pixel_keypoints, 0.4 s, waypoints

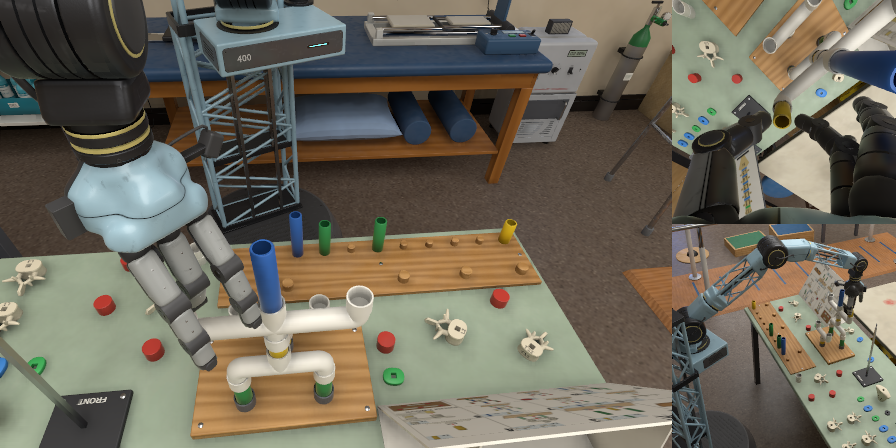R -185 67 452, -2 74 67, 78 44 -45, 30, tips 0 -29 176, 30 97 175, 0 25 178, -30 97 176. Base. Camera 1421, 2 -73 -69

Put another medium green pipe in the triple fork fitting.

R316329452329464472367505450t500491500i500525484m500510500r500526483 B500500500
